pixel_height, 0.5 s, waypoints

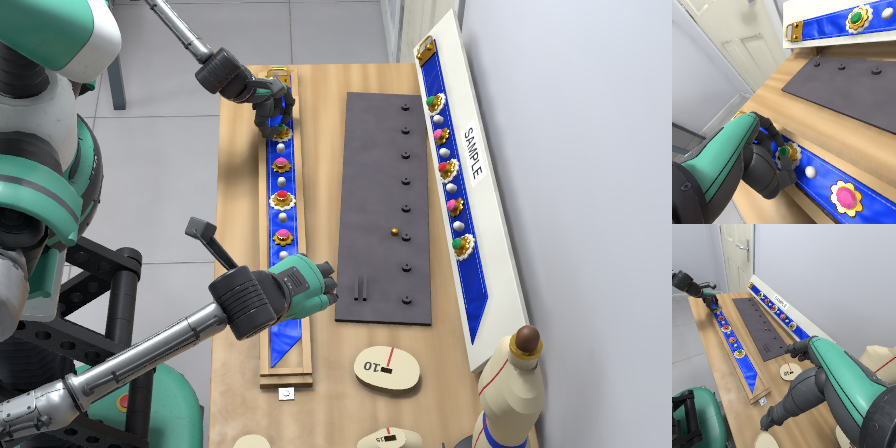R -53 1028 872, -23 91 36, 77 -6 64, 96, tips 15 -12 123, 21 106 124, 4 106 125, -13 107 122, -28 104 102. L -75 1278 1492, 18 98 -9, -49 1 -87, 7, tips 18 -32 105, 18 -63 107, 6 -45 63, -10 -43 56, -22 -42 51. Base. Camera 1305, 2 71 70, 100 -2 0

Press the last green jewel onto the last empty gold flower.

R277296277500500500500t500500500 L279130027500500501493t500497499i500505499m500500500r500500500l501501501 B500500500
